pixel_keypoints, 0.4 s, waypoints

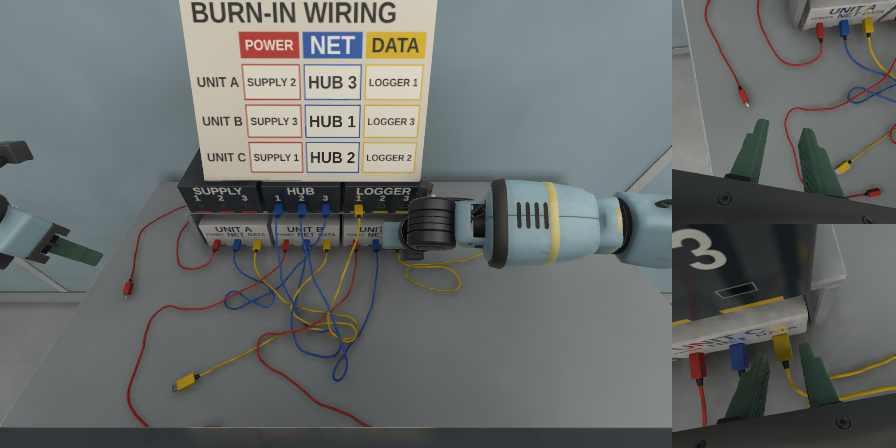R 143 43 625, 0 20 98, 100 0 0, 30. L -382 44 421, 10 41 90, 94 26 -23, 30. Base. Head 0 48. Camera 545, 0 -67 -74

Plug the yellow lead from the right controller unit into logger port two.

R597461257569486313596493298 L149491500 B500500500
